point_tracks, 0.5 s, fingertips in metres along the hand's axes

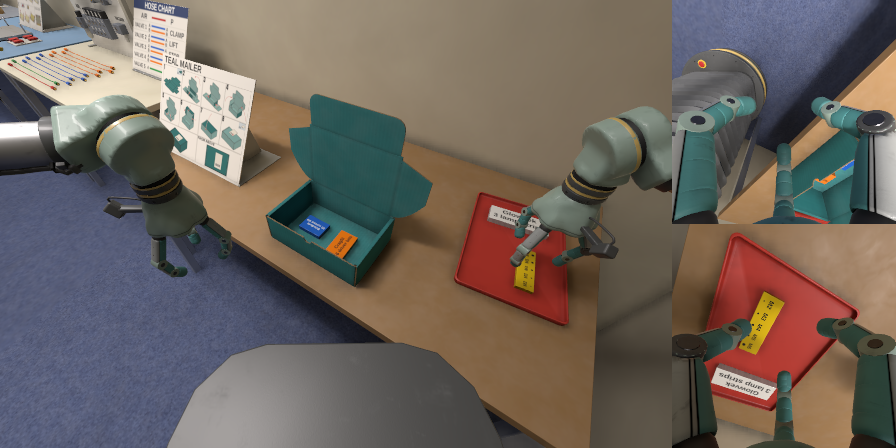R 390 53 544, 0 68 73, -87 -36 33, 77, tips 0 -46 146, 40 23 147, -40 24 147. L -255 54 511, 0 68 73, -51 -63 59, 66, tips 0 41 146, 36 -21 147, -35 -20 147. Base. Head -1 47. Camera 1340, 0 -68 -73
0: (569.1, 205.6, 0.457)
1: (559.1, 259.5, 0.528)
2: (505.1, 240.4, 0.560)
3 thumb: (0.000, -0.046, 0.146)
4 index: (0.040, 0.023, 0.147)
5 middle: (-0.040, 0.024, 0.147)
10: (170.1, 205.0, 0.424)
11: (193.8, 236.9, 0.536)
12: (203.8, 268.6, 0.486)
13 thumb: (0.000, 0.041, 0.146)
14 index: (0.036, -0.021, 0.147)
15 middle: (-0.035, -0.020, 0.147)
base: (0.000, 0.000, 0.000)
head: (-0.009, 0.821)

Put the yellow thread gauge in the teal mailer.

0: (583.0, 199.0, 0.477)
1: (571.6, 251.2, 0.549)
2: (518.8, 233.7, 0.581)
4 index: (0.041, 0.023, 0.147)
5 middle: (-0.041, 0.023, 0.147)
10: (170.2, 204.8, 0.424)
11: (193.9, 236.8, 0.536)
12: (204.0, 268.6, 0.486)
15 middle: (-0.036, -0.020, 0.147)
